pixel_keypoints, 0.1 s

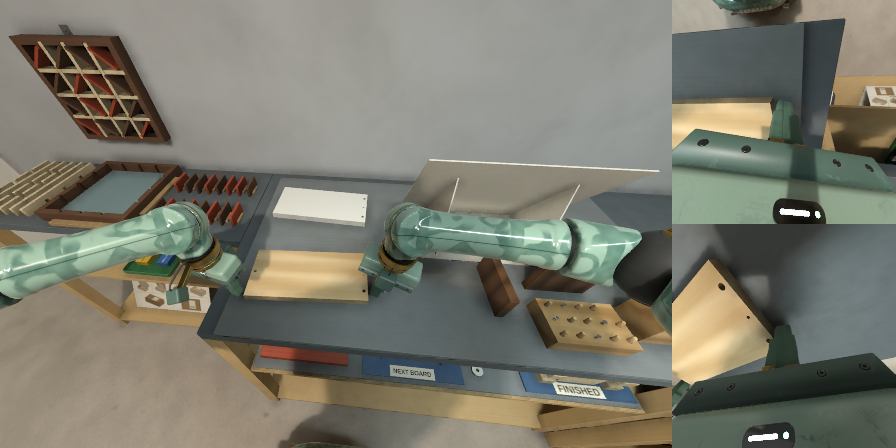R 91 150 543, -17 68 71, 91 38 -15, 0. L -226 148 545, 17 69 71, -92 -15 37, 0. Base. Head 5 46. Camera 526, 0 -70 -72

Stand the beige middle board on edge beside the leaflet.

R554554507533596506541601507 L374552506399595508407600504 B500500500
